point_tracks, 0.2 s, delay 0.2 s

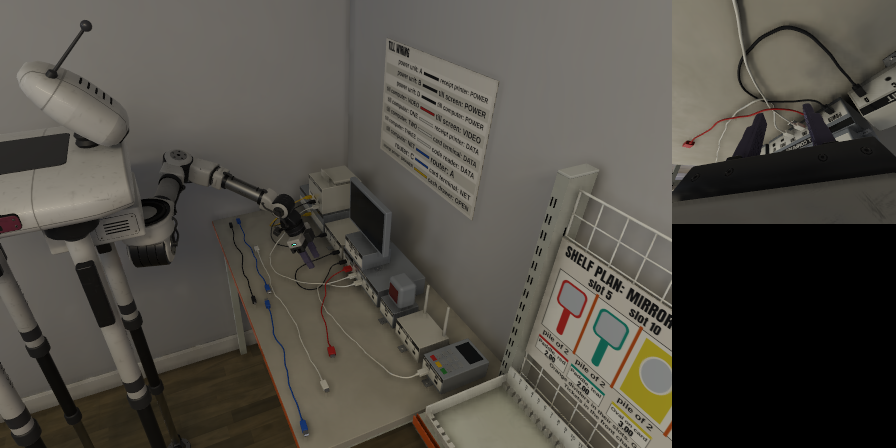R -79 123 1581, 42 81 41, 23 -54 81, 52. Base. Camera 1850, 0 -84 -55
0: (296.2, 230.8, 1.532)
1: (309.2, 265.0, 1.552)
2: (314.9, 252.4, 1.611)
base: (0.000, 0.000, 0.000)

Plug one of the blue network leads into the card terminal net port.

0: (281.7, 231.3, 1.534)
1: (289.5, 267.5, 1.546)
2: (301.8, 256.4, 1.597)
